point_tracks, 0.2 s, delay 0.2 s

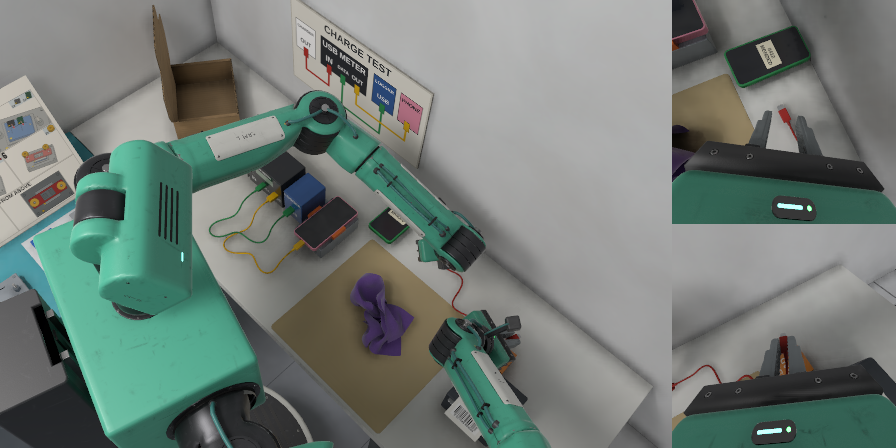R 354 232 1296, 69 9 72, 40 78 -48, 12. L 218 52 1444, -12 2 99, 98 -13 12, 36. Base. Camera 1301, 2 -54 -84
0: (478.6, 340.2, 1.209)
1: (505.4, 330.8, 1.304)
2: (513.8, 344.4, 1.289)
10: (447.2, 246.7, 1.325)
11: (443.5, 244.1, 1.447)
12: (419.6, 247.5, 1.441)
base: (0.000, 0.000, 0.000)

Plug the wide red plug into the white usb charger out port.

0: (477.7, 341.5, 1.207)
1: (505.4, 333.5, 1.299)
2: (510.8, 342.0, 1.290)
10: (449.0, 247.5, 1.333)
11: (444.8, 244.4, 1.455)
12: (421.2, 248.2, 1.448)
